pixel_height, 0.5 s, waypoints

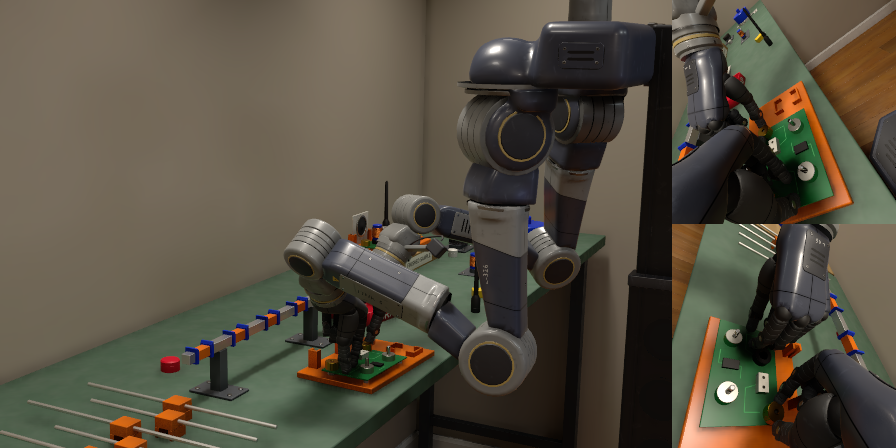R 49 496 1525, 0 100 0, -86 0 -51, 5, tips 9 33 124, 20 60 125, 7 45 70, -10 42 62, -21 40 56. L 25 497 1423, 0 100 1, -37 1 -93, 4, tips 15 -33 124, 16 -60 126, 6 -44 74, -10 -40 66, -21 -39 60. Base. Camera 533, 0 19 98, 100 -1 0

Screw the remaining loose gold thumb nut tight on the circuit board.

R362341037500500500498t507496500i496502500m500500500r500500499l500500500 L348369023498500500507t497503501i499493502m500500500r500500500l500500499 B500500500
